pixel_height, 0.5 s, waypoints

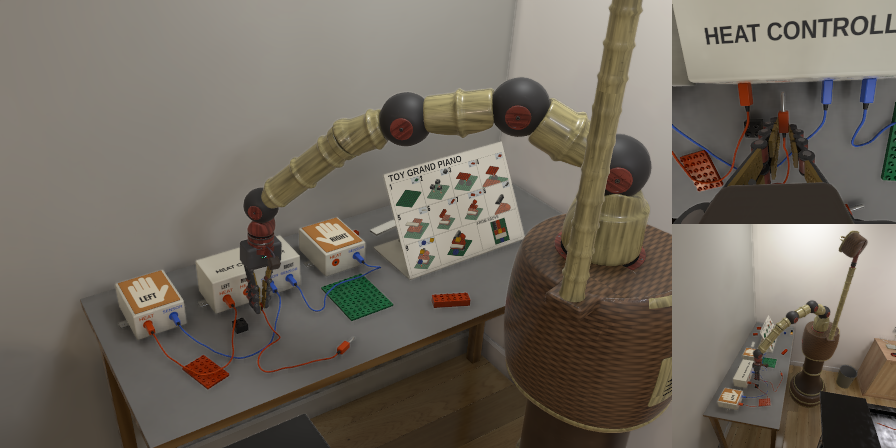R -196 1151 1507, -7 100 -2, 86 7 51, 15. Base. Camera 1207, 0 52 85, 100 0 0

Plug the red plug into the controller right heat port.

R249288062502500502485 B500500501
